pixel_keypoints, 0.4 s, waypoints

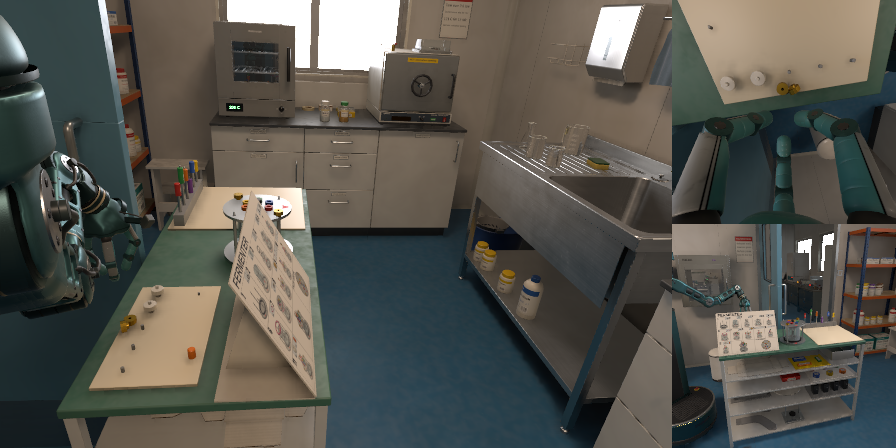R -475 97 909, -5 90 43, -55 33 -76, 31, tips 0 -25 152, 20 12 152, -20 12 153. Base. Camera 655, 5 -90 -43

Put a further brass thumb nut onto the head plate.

R282544545300604548283625536t500500500i502501500m498501500
